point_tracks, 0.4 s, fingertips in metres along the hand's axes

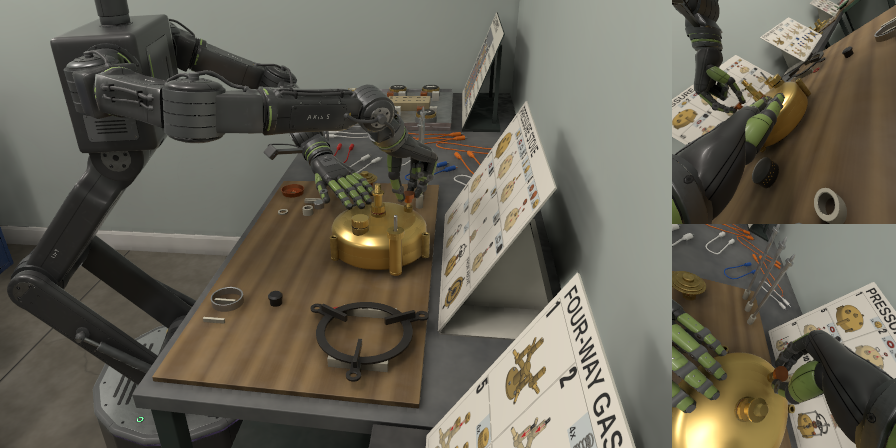R 142 -63 1136, 6 89 46, 78 -33 54, 18, tips 15 29 124, 24 61 126, 6 62 125, -10 43 56, -22 41 51. L 5 -19 1263, 24 96 12, -39 -2 92, 30, tips 55 -104 74, 27 -144 97, 4 -153 102, -17 -144 98, -40 -123 85. Base. Camera 601, -5 -88 -46
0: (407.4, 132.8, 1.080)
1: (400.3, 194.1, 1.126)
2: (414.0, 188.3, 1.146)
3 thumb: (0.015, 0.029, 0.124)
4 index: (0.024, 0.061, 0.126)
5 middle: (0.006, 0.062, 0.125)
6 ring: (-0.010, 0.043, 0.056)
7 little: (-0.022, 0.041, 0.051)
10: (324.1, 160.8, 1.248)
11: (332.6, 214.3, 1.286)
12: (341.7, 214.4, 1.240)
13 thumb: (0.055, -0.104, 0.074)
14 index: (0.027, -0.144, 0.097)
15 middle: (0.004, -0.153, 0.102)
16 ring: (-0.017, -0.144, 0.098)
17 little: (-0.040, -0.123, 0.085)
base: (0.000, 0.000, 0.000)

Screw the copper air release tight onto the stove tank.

0: (407.4, 136.9, 1.084)
1: (403.0, 196.7, 1.133)
2: (411.4, 193.1, 1.145)
3 thumb: (0.017, 0.046, 0.119)
4 index: (0.022, 0.051, 0.122)
5 middle: (0.006, 0.056, 0.122)
6 ring: (-0.011, 0.042, 0.056)
7 little: (-0.021, 0.041, 0.051)
10: (324.4, 161.5, 1.248)
11: (332.6, 214.9, 1.286)
12: (341.4, 215.3, 1.242)
15 middle: (0.004, -0.150, 0.105)
16 ring: (-0.018, -0.144, 0.098)
